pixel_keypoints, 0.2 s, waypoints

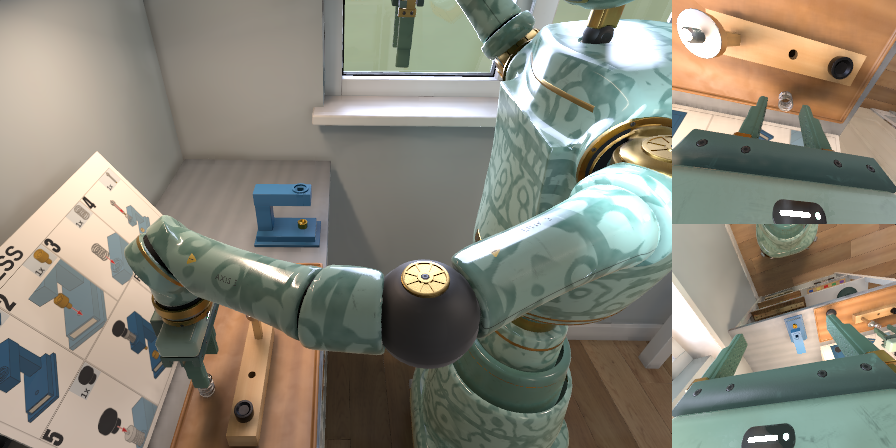R 109 -296 683, 0 79 61, -7 61 -79, 110. L -189 202 586, 0 80 61, 1 61 -80, 44. Base. Camera 589, 1 -79 -61

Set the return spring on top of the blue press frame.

R571126500 L349638518362749515373691514 B500500500
